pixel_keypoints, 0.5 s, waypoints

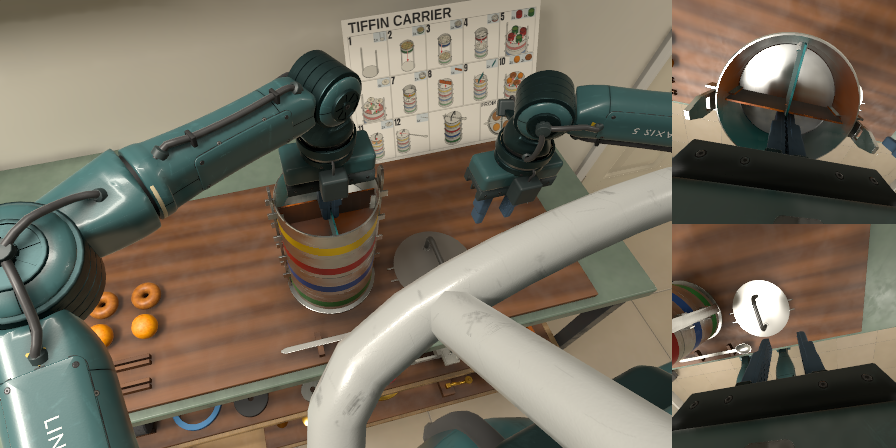R 241 -20 674, 1 55 84, 97 -21 12, 36. L -9 -22 620, 2 56 83, 97 -20 12, 1. Base. Camera 748, -2 -55 -83

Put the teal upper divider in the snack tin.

R680401500 L490390502499476502487479503 B500500500
